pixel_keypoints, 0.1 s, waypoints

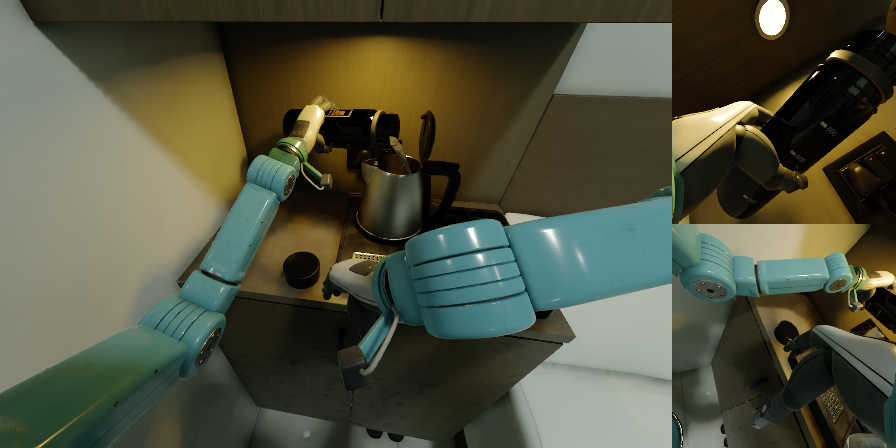R 18 139 360, -5 80 60, -46 -55 70, 96, tips 15 -11 123, 21 104 125, 4 104 126. L -14 -222 592, 41 -22 89, -8 96 27, 70, tips 14 -4 124, 22 -89 125, 5 -90 125. Camera 430, 0 -77 -63

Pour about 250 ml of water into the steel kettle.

R519554500i500500500m500500500 L466346498492382494494331502t505453490i499525498m500517498
